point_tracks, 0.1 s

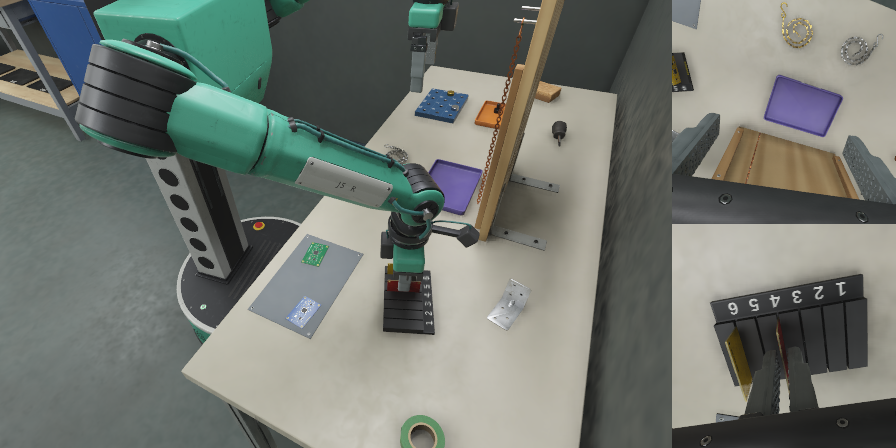R 124 104 740, 5 71 70, -11 70 -70, 9. L 162 -284 748, 6 71 70, 34 -68 65, 110. Camera 645, -6 -71 -70
0: (408.0, 234.9, 0.656)
1: (402.9, 273.9, 0.750)
2: (403.1, 286.5, 0.730)
10: (429.7, -2.0, 0.663)
11: (429.4, 55.2, 0.790)
12: (415.3, 85.4, 0.705)

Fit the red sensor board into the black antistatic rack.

0: (408.1, 235.0, 0.655)
1: (402.9, 271.5, 0.754)
2: (403.2, 289.3, 0.726)
10: (429.7, -1.9, 0.663)
11: (429.5, 55.4, 0.790)
12: (415.4, 85.5, 0.705)
